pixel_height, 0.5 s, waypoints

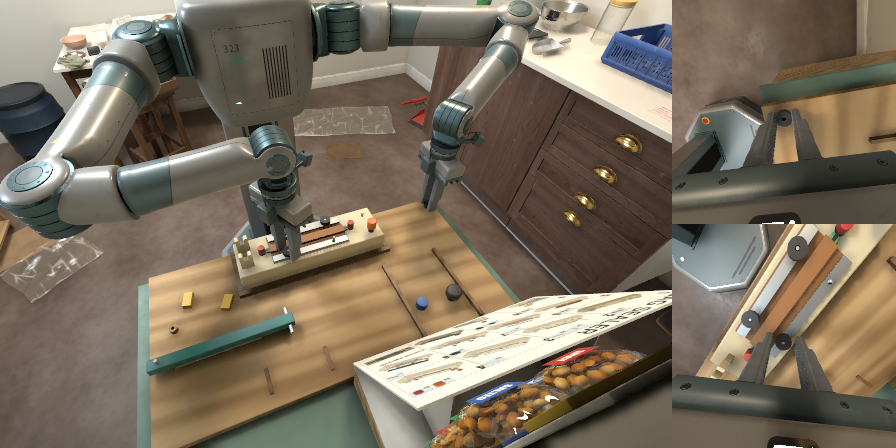R -106 590 469, 0 100 0, 76 0 -65, 36. L 260 651 683, 0 100 0, 33 0 -94, 24. Base. Camera 688, 0 73 68, 100 0 0

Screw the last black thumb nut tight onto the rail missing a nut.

R268260123499516500503 L421188110499461500476 B500500500
